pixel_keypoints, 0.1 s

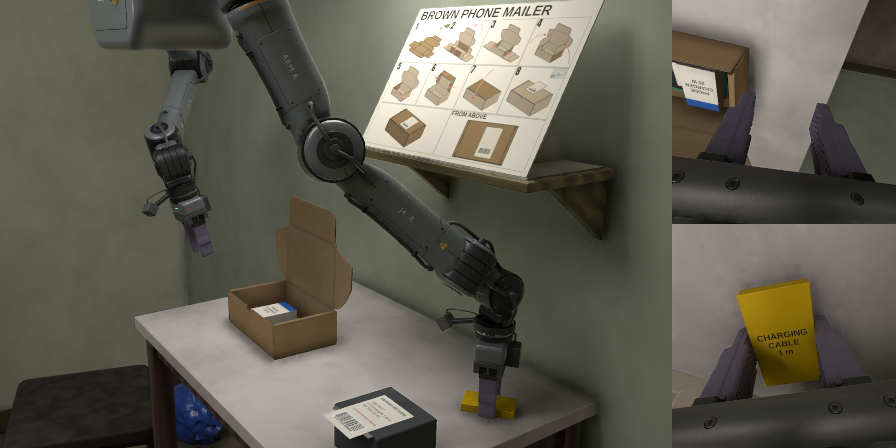R 266 308 1194, 0 97 26, 35 -24 91, 51. L -306 55 1577, 26 92 30, -51 -14 85, 50. Base. Camera 616, 0 -97 -25

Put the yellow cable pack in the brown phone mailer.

R656650495649759497655733493 L349462500 B500500500
